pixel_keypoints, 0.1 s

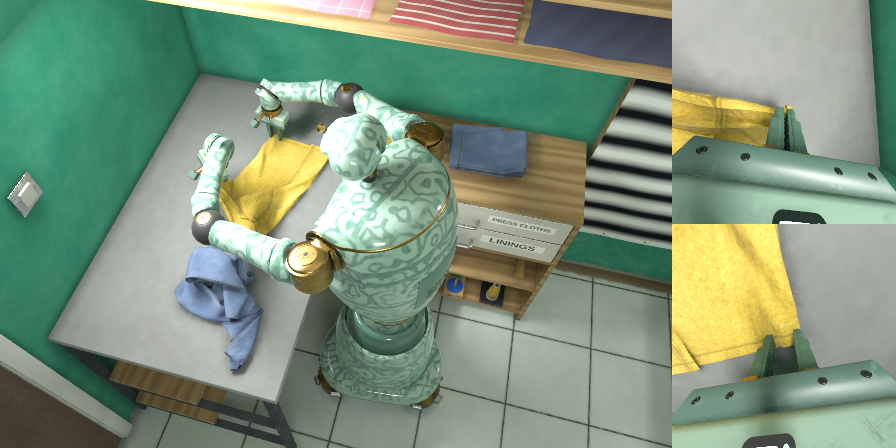R -215 -318 1973, 2 54 84, -90 -36 25, 26. L -416 -145 1799, -35 37 86, -51 -84 15, 3. Base. Camera 1501, -2 -54 -84

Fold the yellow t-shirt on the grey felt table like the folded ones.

R436332502444370502435365501 L378407500370426501375439500 B500500500
